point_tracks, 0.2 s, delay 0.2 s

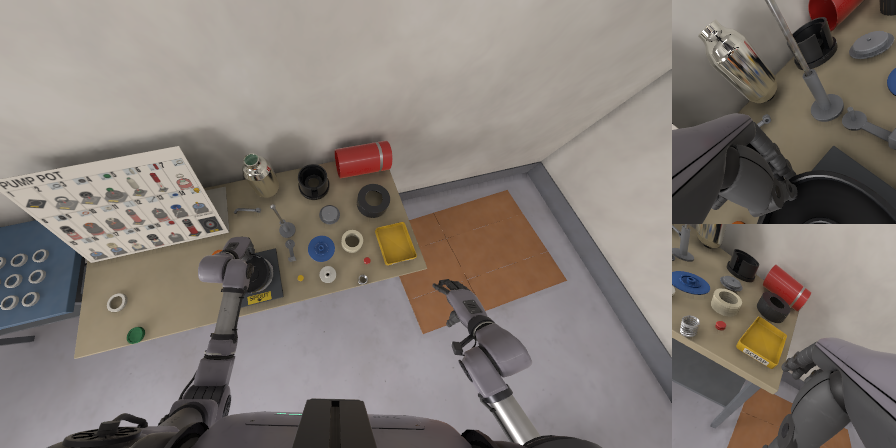R 341 253 708, 0 34 94, -13 -93 34, 96, tips 15 -12 123, 26 105 124, 5 106 125, -16 106 122, -40 102 103. L -324 114 852, 0 42 91, -1 91 -42, 0, tips 14 -38 124, 21 -51 126, 5 -52 125, -12 -43 56, -28 -40 50. Base. Camera 924, 0 -35 -94
0: (463.3, 302.5, 0.595)
1: (448.5, 322.8, 0.688)
2: (437.6, 284.1, 0.728)
3: (0.015, -0.012, 0.123)
4: (0.026, 0.105, 0.124)
5: (0.005, 0.106, 0.125)
6: (-0.016, 0.106, 0.122)
7: (-0.040, 0.102, 0.103)
10: (237.5, 242.1, 0.743)
11: (249.4, 255.4, 0.848)
12: (250.3, 250.3, 0.856)
13: (0.014, -0.038, 0.124)
14: (0.021, -0.051, 0.126)
15: (0.005, -0.052, 0.125)
16: (-0.012, -0.043, 0.056)
17: (-0.028, -0.040, 0.050)
base: (0.000, 0.000, 0.000)

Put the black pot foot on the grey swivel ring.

0: (463.3, 302.4, 0.595)
1: (448.4, 322.7, 0.688)
2: (437.5, 284.1, 0.728)
10: (243.0, 243.5, 0.764)
11: (253.9, 256.5, 0.868)
12: (254.8, 251.5, 0.877)
13: (0.022, -0.080, 0.099)
14: (0.019, -0.027, 0.113)
15: (0.005, -0.032, 0.113)
